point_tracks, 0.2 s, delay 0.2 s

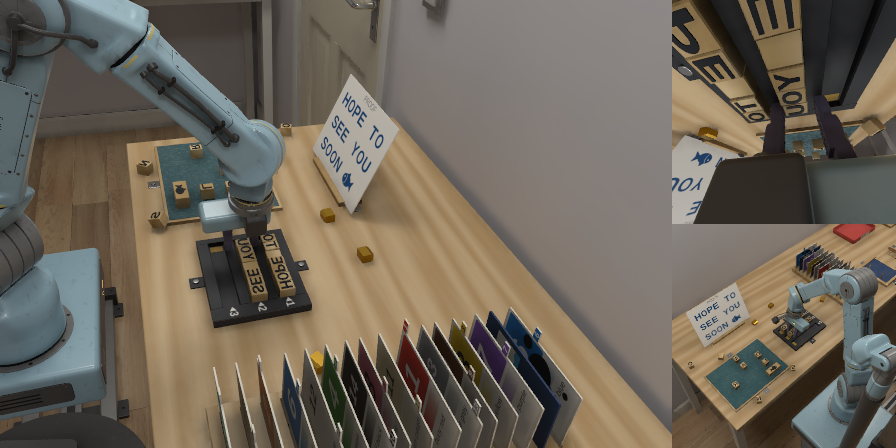R -140 25 1004, -12 65 75, -95 15 -28, 30. Camera 632, 5 -81 -58
0: (250.5, 187.5, 0.913)
1: (264.4, 235.7, 1.011)
2: (234.1, 240.5, 0.997)

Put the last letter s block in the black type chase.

0: (242.1, 161.4, 0.911)
1: (246.4, 212.1, 1.009)
2: (217.8, 222.2, 0.979)
